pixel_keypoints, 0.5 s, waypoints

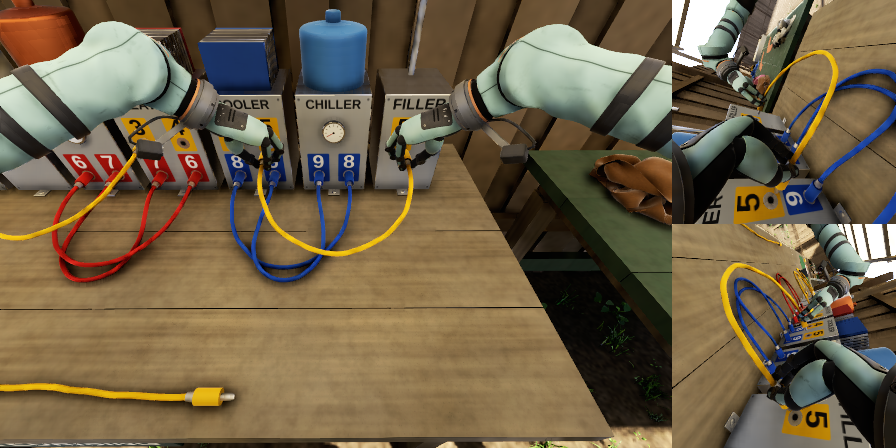R 118 -104 479, -4 37 93, -100 -10 0, 7, tips 13 28 104, 20 44 106, 3 50 105. L -121 -100 477, 7 40 91, -100 3 7, 6, tips 10 -28 104, 15 -45 106, 2 -49 105. Base. Head 0 27. Camera 388, 0 -70 -72

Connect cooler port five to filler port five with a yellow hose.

R591314533573395526561394526t501519493i497487494m501494498 L402318534423401525435400526t505479492i502516493m501507497 B500500500 E500500
